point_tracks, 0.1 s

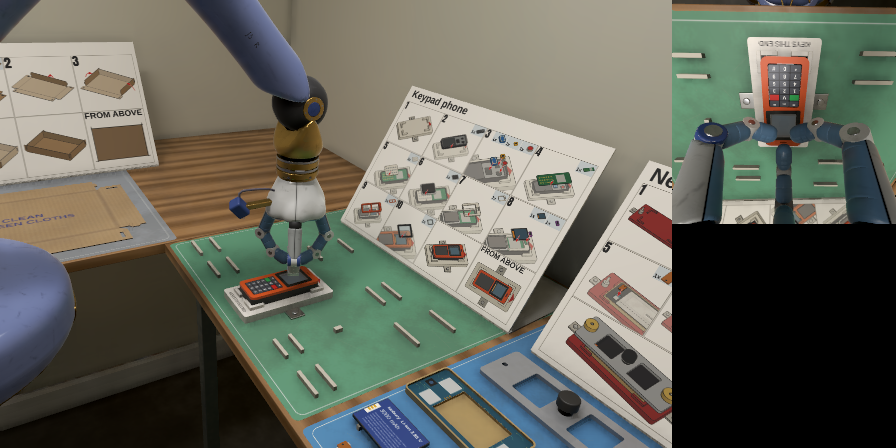R -65 64 827, -7 90 44, -6 -44 90, 16, tips 0 -17 132, 14 8 132, -14 8 132. Camera 1293, 7 -90 -44
0: (295.3, 192.7, 0.774)
1: (292.3, 270.9, 0.811)
2: (292.6, 258.8, 0.843)
3: (0.000, -0.017, 0.132)
4: (0.014, 0.008, 0.132)
5: (-0.014, 0.008, 0.132)

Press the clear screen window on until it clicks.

0: (295.1, 199.0, 0.779)
1: (292.1, 276.6, 0.815)
2: (292.4, 264.2, 0.848)
3: (0.000, -0.016, 0.132)
4: (0.015, 0.008, 0.132)
5: (-0.015, 0.009, 0.132)
